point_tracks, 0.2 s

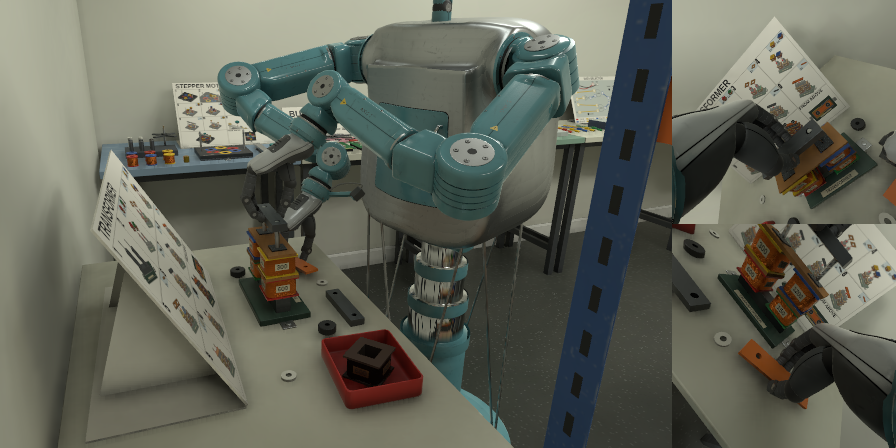R -87 73 1065, -4 95 32, -80 16 -58, 25, tips 15 26 124, 21 65 125, 4 66 126. L -113 -21 883, -3 95 32, 93 -9 37, 20, tips 15 -30 124, 20 -65 125, 4 -66 125. Base. Camera 451, 2 -94 -34
0: (294.1, 203.1, 1.026)
1: (302.2, 256.0, 1.078)
2: (284.0, 260.3, 1.051)
3: (0.015, 0.026, 0.124)
4: (0.021, 0.065, 0.125)
5: (0.004, 0.066, 0.126)
10: (268.9, 141.8, 0.844)
11: (280.8, 209.9, 0.890)
12: (258.1, 211.9, 0.875)
13: (0.015, -0.030, 0.124)
14: (0.020, -0.065, 0.125)
15: (0.004, -0.066, 0.125)
base: (0.000, 0.000, 0.000)

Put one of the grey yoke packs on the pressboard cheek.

0: (294.2, 202.9, 1.026)
1: (299.3, 256.6, 1.073)
2: (287.2, 259.5, 1.056)
3: (0.016, 0.041, 0.120)
4: (0.021, 0.056, 0.123)
5: (0.004, 0.059, 0.124)
10: (269.7, 142.3, 0.845)
11: (277.5, 210.7, 0.889)
12: (263.0, 211.9, 0.879)
13: (0.017, -0.052, 0.116)
14: (0.020, -0.051, 0.120)
15: (0.005, -0.059, 0.122)
